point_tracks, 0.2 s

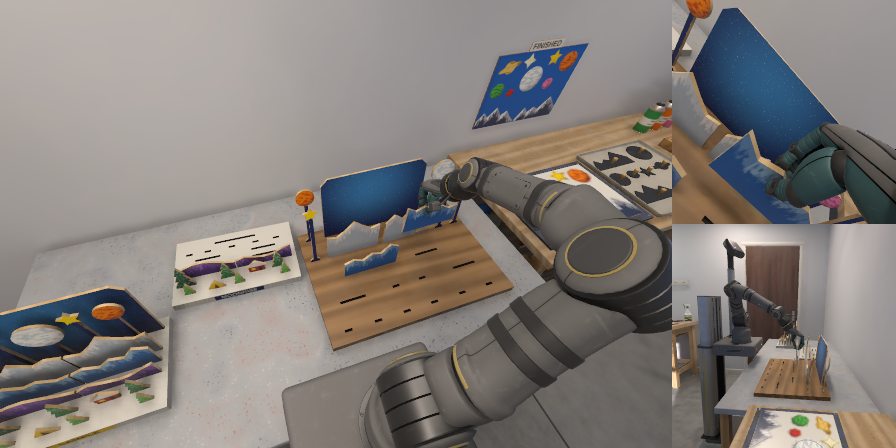R 229 -38 782, 0 66 75, -31 -72 62, 2, tips 12 31 104, 18 45 105, 4 47 105. Base. Head -18 49. Camera 760, 0 -66 -75
0: (436.2, 171.2, 0.691)
1: (426.6, 211.0, 0.775)
2: (422.4, 205.1, 0.789)
3: (0.012, 0.031, 0.104)
4: (0.018, 0.045, 0.105)
5: (0.004, 0.047, 0.105)
base: (0.000, 0.000, 0.000)
head: (-0.314, 0.855)

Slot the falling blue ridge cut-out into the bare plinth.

0: (419.1, 151.3, 0.678)
1: (410.9, 193.8, 0.762)
2: (407.2, 188.6, 0.774)
3: (0.014, 0.040, 0.102)
4: (0.018, 0.039, 0.103)
5: (0.004, 0.044, 0.104)
head: (-0.314, 0.854)
